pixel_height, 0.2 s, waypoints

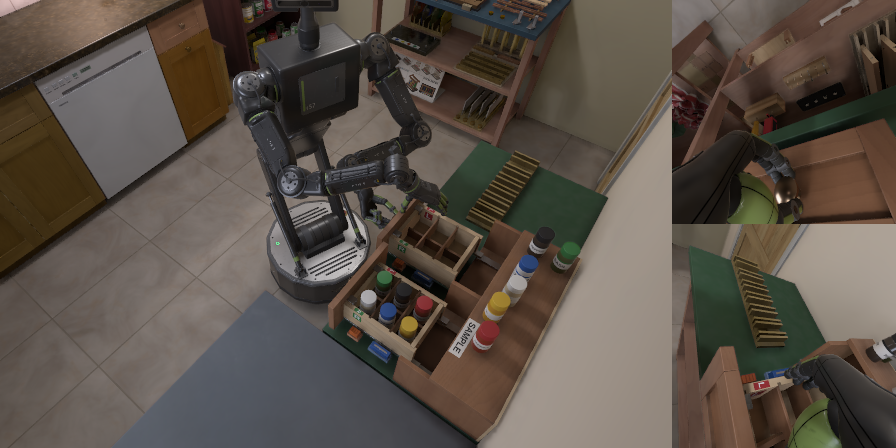R 256 1052 866, -1 100 0, 99 1 13, 96, tips 14 -11 122, 21 106 124, 4 106 125, -13 107 122, -28 104 102. L 180 1126 886, 81 1 -58, 20 -94 28, 21, tips 17 -29 124, 24 -64 125, 6 -66 125, -10 -43 56, -22 -41 51. Base. Camera 1213, 0 79 61, 100 1 0

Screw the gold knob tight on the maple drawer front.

R421208158500500499500t501503501i500500500r500500500 L393217089500500500485t498468487i498517494m499517493r500500500l500500500 B500500500
